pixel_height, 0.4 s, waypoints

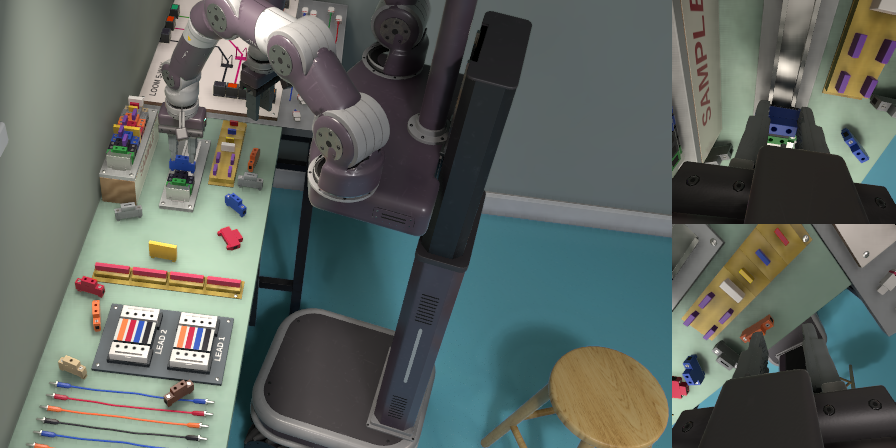R -40 1255 1554, 0 100 0, 59 0 81, 37. L -199 1291 1421, 0 100 0, 100 0 -7, 29. Base. Camera 1378, 8 72 69, 99 -11 0

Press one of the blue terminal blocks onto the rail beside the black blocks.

R259108123 L183161063500500500471 B500500500
